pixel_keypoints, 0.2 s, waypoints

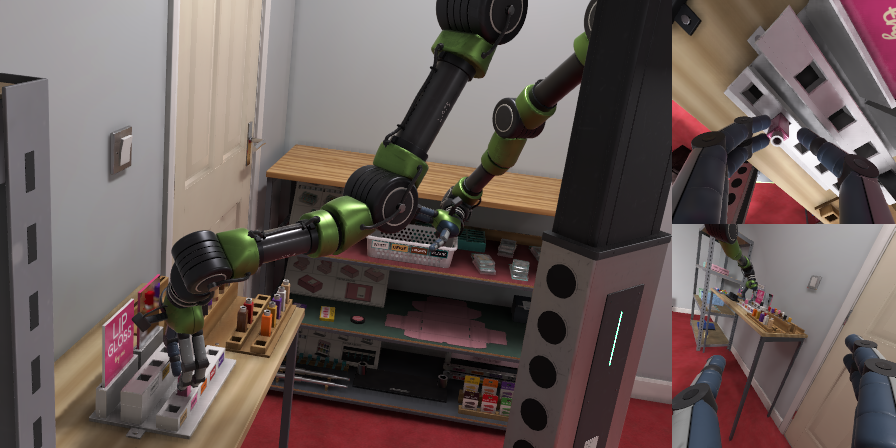R 210 11 1949, -77 11 -63, -52 -68 52, 126, tips 0 -75 146, 12 74 147, -12 74 147. L -256 250 1246, -6 95 30, -57 -28 78, 28, tips 0 23 145, 12 -22 147, -12 -23 146. Base. Camera 705, 10 -95 -31

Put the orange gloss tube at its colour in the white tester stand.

R610497500595534500563477500i500500500m500500500 L347621499340710501354730498t500501500i500499500m500500500
